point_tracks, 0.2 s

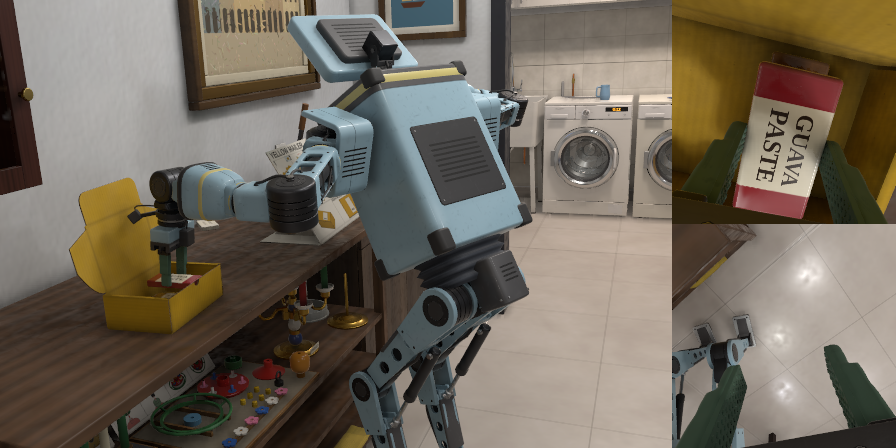R 274 -226 2260, 12 97 21, 75 -23 62, 59. L -360 115 1554, -4 96 28, 29 -25 92, 54. Base. Camera 1344, -5 -97 -25
0: (416.4, 115.9, 2.234)
1: (411.6, 155.1, 2.235)
2: (428.0, 151.1, 2.284)
10: (171.7, 223.0, 1.521)
11: (181.4, 269.6, 1.588)
12: (164.4, 280.4, 1.519)
base: (0.000, 0.000, 0.000)

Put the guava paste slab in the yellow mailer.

0: (416.4, 115.8, 2.235)
1: (411.6, 155.1, 2.235)
2: (428.0, 151.1, 2.284)
10: (173.3, 234.6, 1.526)
11: (182.2, 280.9, 1.591)
12: (166.6, 291.3, 1.528)
